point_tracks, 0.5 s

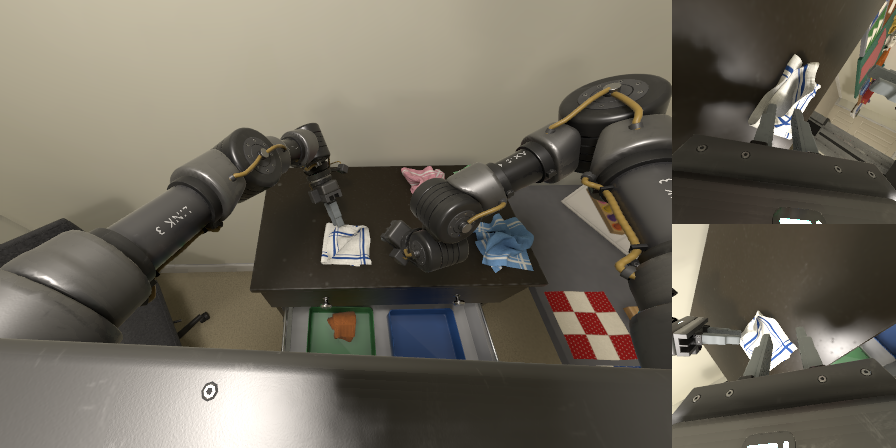R 142 48 648, -16 4 99, 76 64 10, 34. L 5 -7 749, 36 90 26, 36 13 -92, 22. Base. Camera 1052, 0 -54 -84
0: (413.3, 244.0, 0.530)
1: (383.5, 235.2, 0.645)
2: (399.4, 248.6, 0.651)
10: (321.1, 182.1, 0.718)
11: (339.3, 221.6, 0.730)
12: (334.0, 219.9, 0.769)
base: (0.000, 0.000, 0.000)

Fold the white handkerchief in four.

0: (413.2, 244.0, 0.530)
1: (383.5, 235.2, 0.645)
2: (399.3, 248.6, 0.651)
10: (322.5, 184.0, 0.716)
11: (340.7, 223.6, 0.728)
12: (335.4, 221.8, 0.767)
